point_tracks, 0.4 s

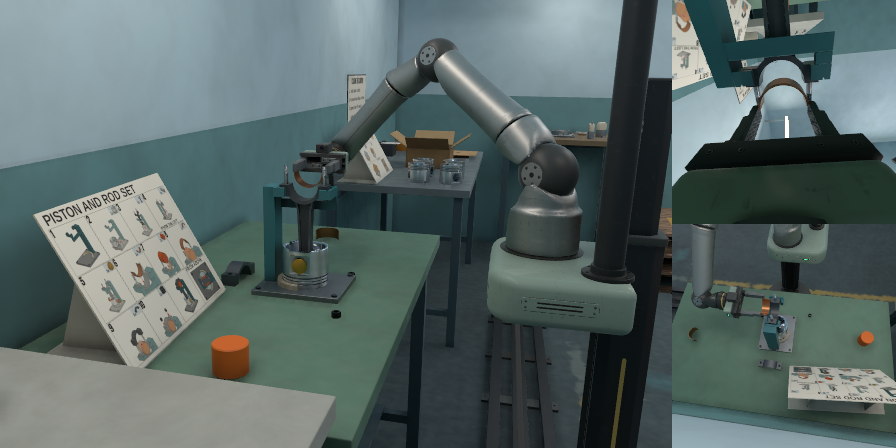R -54 -129 1429, -26 24 -93, 96 7 -25, 67. Camera 1269, 1 -97 -24
0: (325.8, 159.4, 1.542)
1: (293.5, 166.0, 1.440)
2: (329.6, 167.9, 1.419)

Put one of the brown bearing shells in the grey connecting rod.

0: (325.3, 160.2, 1.537)
1: (294.9, 166.8, 1.434)
2: (327.0, 168.4, 1.415)
